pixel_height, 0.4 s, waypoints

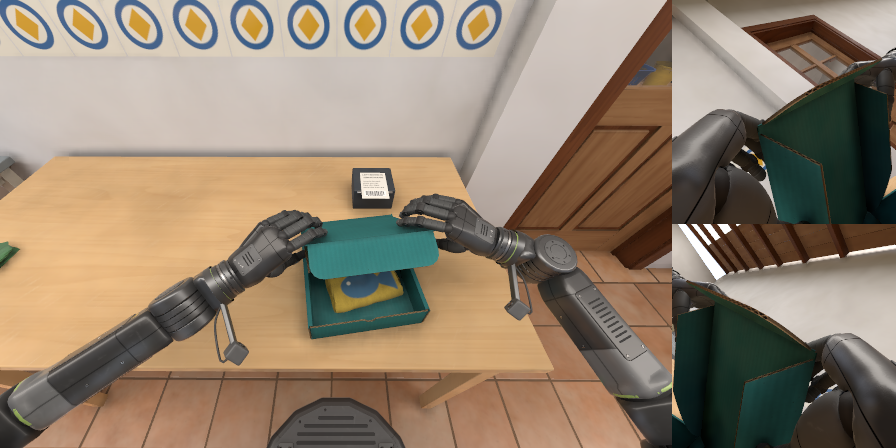R 143 383 324, -77 45 44, -52 -85 -3, 57, tips 15 10 124, 21 82 125, 4 81 125, -13 77 121, -27 79 109. L -46 382 294, 62 45 64, -51 85 -12, 56, tips 14 -8 124, 20 -80 125, 4 -79 125, -13 -75 122, -27 -77 110. Base. Head 0 46. Camera 573, 0 75 66, 100 0 0

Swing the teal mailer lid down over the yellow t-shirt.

R410238176511500502498t501504500i499501500m500501500r500500500l500500500 L312251175511500501498t501497500i500500500m500500500r500500500l500499500 B501500500 E501500
